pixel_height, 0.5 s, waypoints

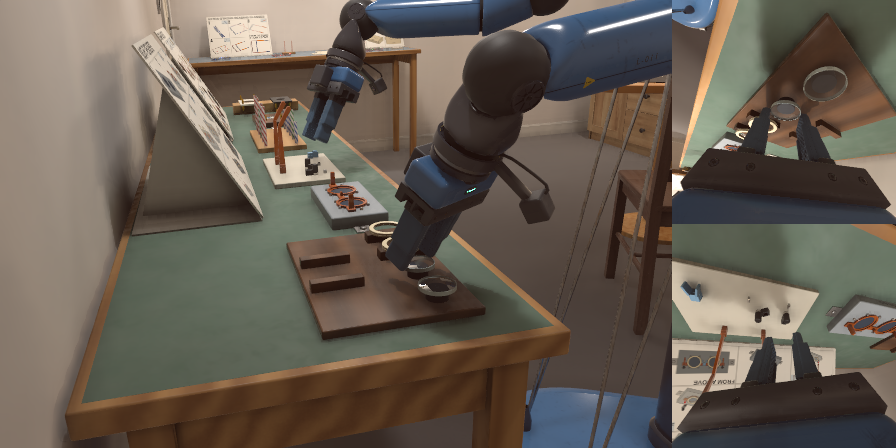R -45 218 1076, -39 87 -31, 62 0 -79, 26. L 77 261 616, -32 88 34, -73 0 -68, 38. Base. Camera 302, -1 35 94, 100 4 0

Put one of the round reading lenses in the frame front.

L404214073500500500496 B500500500
